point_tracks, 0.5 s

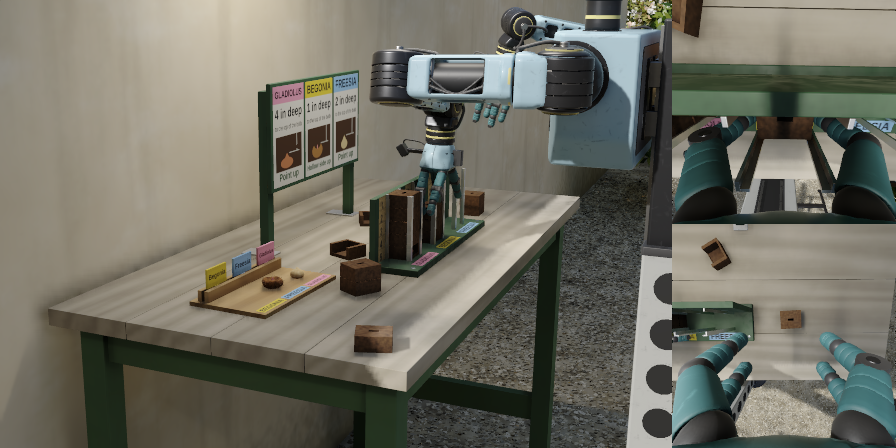R 358 -249 2134, -24 91 34, 42 -22 88, 74, tips 19 -45 131, 19 45 131, -19 45 131, -19 -45 131. L 207 -35 1895, -4 97 25, 41 -21 89, 52, tips 18 35 131, 19 -33 132, -19 -92 115, -19 92 115. Base. Camera 498, 0 -97 -24
0: (504.1, 66.0, 2.094)
1: (483.0, 118.2, 2.092)
2: (493.9, 113.7, 2.176)
3: (0.019, -0.045, 0.131)
4: (0.019, 0.045, 0.131)
5: (-0.019, 0.045, 0.131)
6: (-0.019, -0.045, 0.131)
10: (438.5, 148.6, 1.866)
11: (440.3, 202.7, 1.927)
12: (429.3, 209.4, 1.863)
13: (0.018, 0.035, 0.131)
14: (0.019, -0.033, 0.132)
15: (-0.019, -0.092, 0.115)
16: (-0.019, 0.092, 0.115)
base: (0.000, 0.000, 0.000)

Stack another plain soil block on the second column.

0: (504.1, 66.0, 2.094)
1: (483.0, 118.2, 2.092)
2: (493.9, 113.6, 2.176)
3: (0.019, -0.046, 0.131)
5: (-0.019, 0.046, 0.131)
10: (438.4, 148.9, 1.865)
11: (442.6, 201.4, 1.941)
12: (426.6, 211.3, 1.849)
13: (0.019, 0.056, 0.129)
14: (0.019, -0.047, 0.130)
16: (-0.019, 0.091, 0.116)
